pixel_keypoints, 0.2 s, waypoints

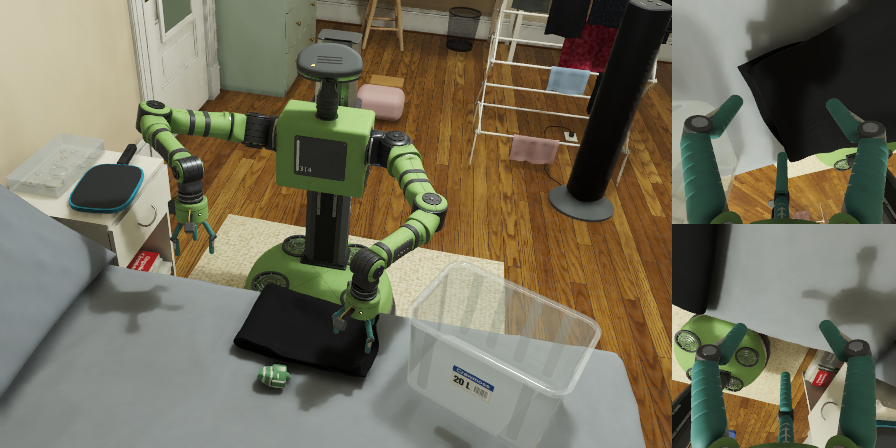R -381 65 1663, -3 88 47, -76 28 -58, 89. L 56 280 1547, -7 81 58, -99 -14 8, 99. Camera 1222, 6 -81 -58

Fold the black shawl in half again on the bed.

R356475500 L525612499498660499544670498
